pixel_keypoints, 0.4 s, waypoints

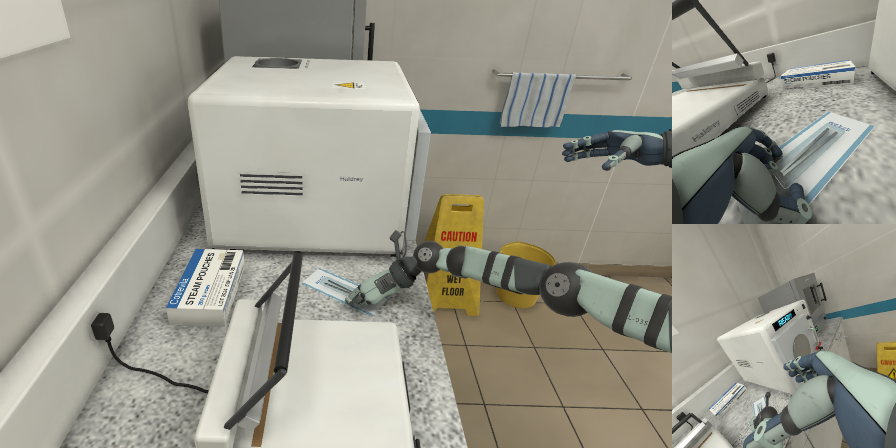R 446 -120 794, -93 36 -4, -21 -45 87, 81, tips 13 -10 103, 18 89 104, 3 90 105, -11 90 102. L 51 171 1058, -41 45 79, 75 -31 58, 26, tips 14 -12 90, 13 -66 91, 5 -36 62, -8 -34 56. Camera 690, 3 -86 -51

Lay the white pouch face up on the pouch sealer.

R808362500 L545582502524606495517612508t500488498i502514497m500500498r500500498
